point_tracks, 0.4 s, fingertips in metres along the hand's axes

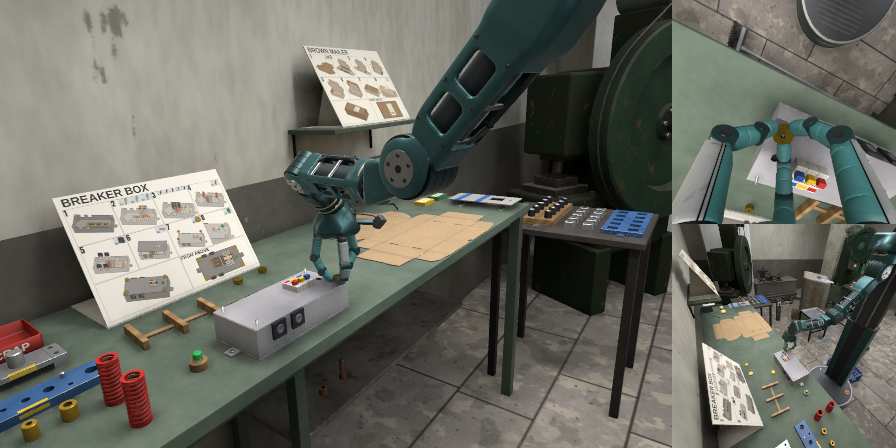R 6 110 944, 6 96 26, -70 23 -68, 17, tips 0 -16 151, 14 8 150, -15 9 151. Base. Camera 433, -6 -96 -27
0: (334.6, 220.3, 0.912)
1: (343.9, 272.2, 0.956)
2: (331.9, 277.6, 0.931)
3 thumb: (0.000, -0.016, 0.151)
4 index: (0.014, 0.008, 0.150)
5 middle: (-0.015, 0.009, 0.151)
base: (0.000, 0.000, 0.000)

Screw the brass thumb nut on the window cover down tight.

0: (334.5, 219.8, 0.912)
1: (345.1, 272.2, 0.953)
2: (330.6, 276.3, 0.936)
3 thumb: (-0.001, 0.010, 0.135)
4 index: (-0.017, -0.008, 0.127)
5 middle: (0.015, -0.013, 0.125)
